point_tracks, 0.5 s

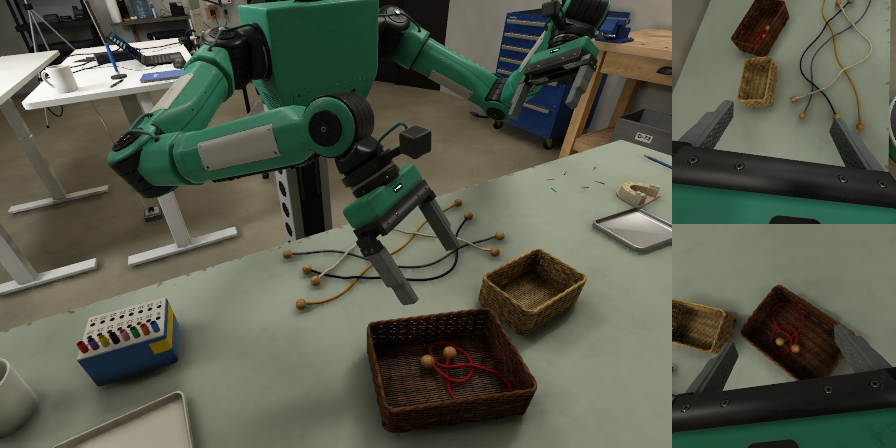R 118 52 452, 55 83 10, -61 48 -62, 110. L 395 -226 687, -42 91 -8, -40 -11 91, 110. Camera 501, -6 -82 -58
0: (377.2, 184.5, 0.440)
1: (449.5, 238.2, 0.492)
2: (402.6, 295.7, 0.411)
10: (563.4, 51.4, 0.696)
11: (511.7, 111.6, 0.746)
12: (574.7, 98.5, 0.628)

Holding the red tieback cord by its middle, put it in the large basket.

done
